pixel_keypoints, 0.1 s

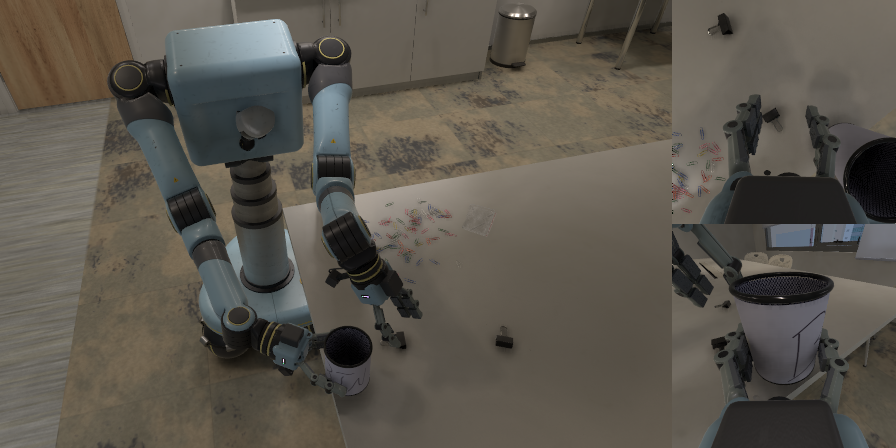R 29 265 920, 93 29 -21, -35 63 -69, 78. L 126 195 945, 47 76 45, -50 65 -57, 58. Camera 1614, -2 -74 -67

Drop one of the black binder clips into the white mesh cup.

R455681500522685497507746503 L538592519561676524572626527
